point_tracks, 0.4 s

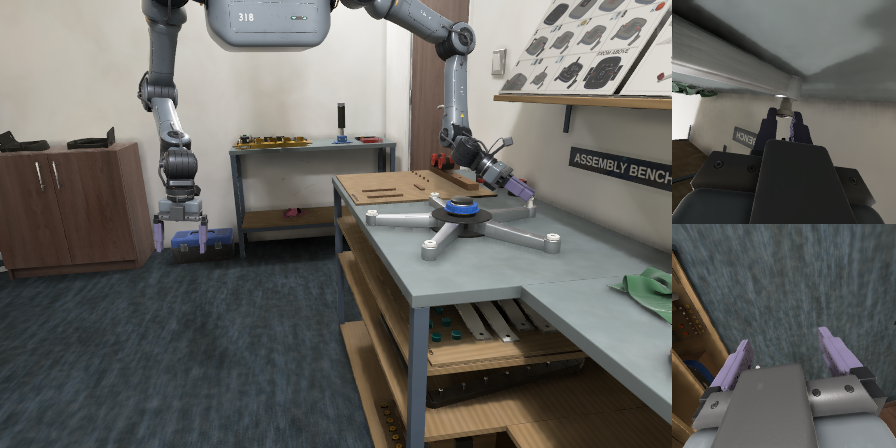R -392 58 1090, -7 97 23, -99 -4 -12, 94. L 536 -83 1200, 74 61 -28, 53 -27 81, 22. Base. Camera 363, -3 -95 -30
0: (179.9, 199.4, 1.062)
1: (203.8, 246.6, 1.097)
2: (157.3, 245.1, 1.083)
10: (490.5, 168.6, 1.234)
11: (528.0, 191.7, 1.217)
12: (525.4, 194.9, 1.183)
base: (0.000, 0.000, 0.000)

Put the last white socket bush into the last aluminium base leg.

0: (179.6, 199.3, 1.062)
1: (203.6, 246.5, 1.097)
2: (157.1, 245.0, 1.083)
10: (498.6, 164.4, 1.223)
11: (529.9, 194.7, 1.205)
12: (528.2, 196.2, 1.189)
